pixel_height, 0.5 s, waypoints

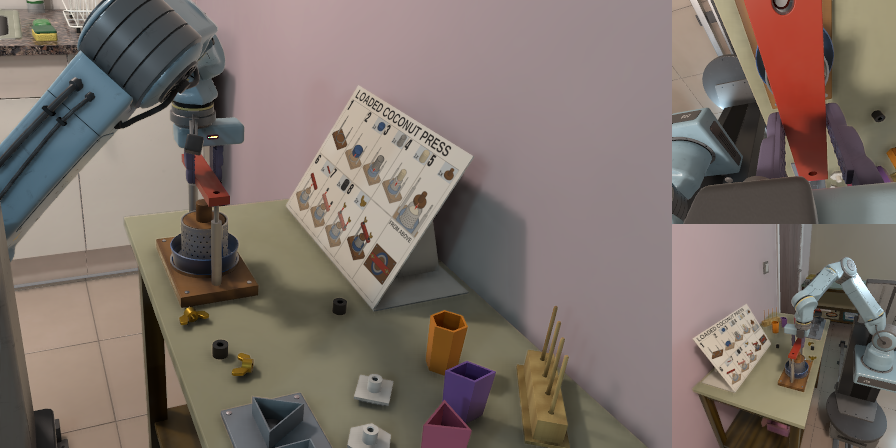R -197 429 1011, 0 100 0, 91 0 41, 32. Camera 612, 3 44 90, 100 -8 0

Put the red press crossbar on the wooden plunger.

R193177177500500500491
